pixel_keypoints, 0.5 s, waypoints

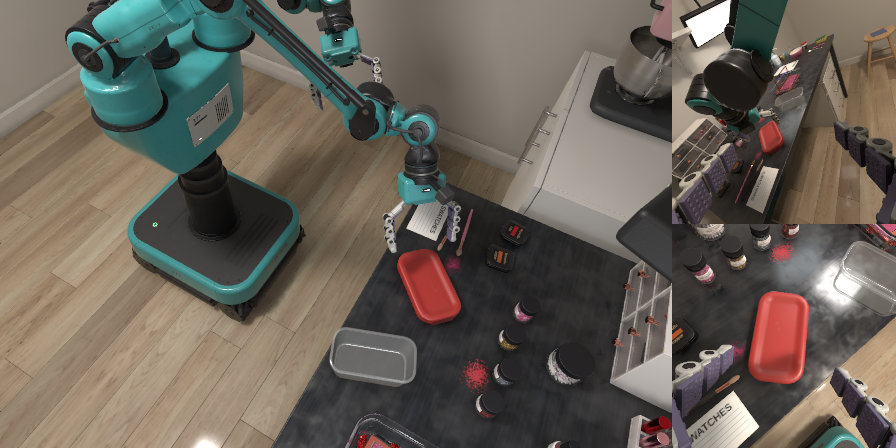R 182 44 949, 10 88 46, -98 17 -12, 116. L 26 -259 957, 11 96 -26, -97 16 20, 116. Camera 886, 5 -58 -81

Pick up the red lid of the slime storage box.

R588463517618532515560551503 L505245500481327500543306500
